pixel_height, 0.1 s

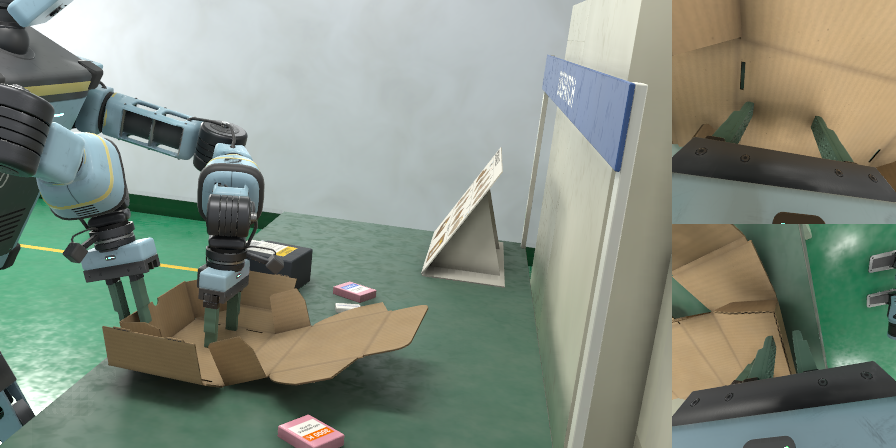R -279 487 1232, 30 95 -8, -92 31 25, 25. L -150 537 1325, 0 100 0, -26 0 -96, 81. Base. Camera 552, 2 24 97, 100 -9 0

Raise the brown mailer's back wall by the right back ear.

R133304087500500500500 L220338001501500500501 B500500500
